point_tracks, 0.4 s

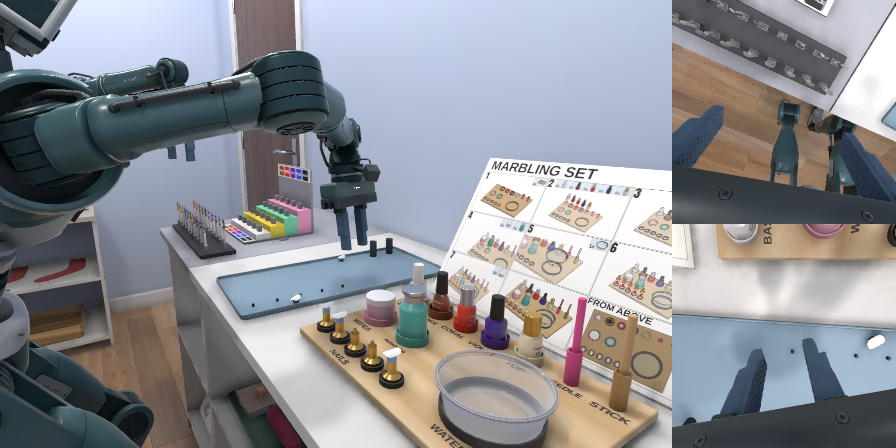R 36 35 816, 12 99 12, -72 17 -67, 36. L -409 -181 1081, 2 97 24, 67 16 -72, 110. Base. Camera 335, -1 -97 -23
0: (346.4, 180.5, 0.801)
1: (362.7, 238.0, 0.834)
2: (343.4, 243.6, 0.797)
10: (175.1, 107.4, 1.053)
11: (190.2, 155.7, 1.034)
12: (170.6, 153.5, 1.128)
base: (0.000, 0.000, 0.000)

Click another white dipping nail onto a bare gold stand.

0: (338.8, 180.6, 0.919)
1: (353.1, 230.6, 0.955)
2: (337.4, 235.6, 0.915)
10: (175.1, 107.6, 1.053)
11: (190.2, 155.9, 1.034)
12: (170.5, 153.7, 1.128)
